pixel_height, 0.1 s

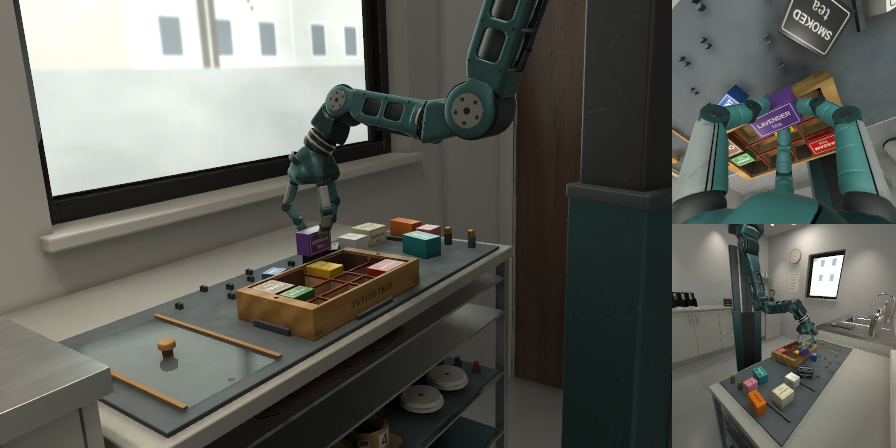R -51 263 1118, 0 100 1, 99 0 -15, 35, tips 0 -27 152, 21 12 152, -22 13 152. Base. Camera 381, -1 22 97, 100 6 0

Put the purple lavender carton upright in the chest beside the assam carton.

R343225123500500499485t500508497i489494495m512493495 B500500500
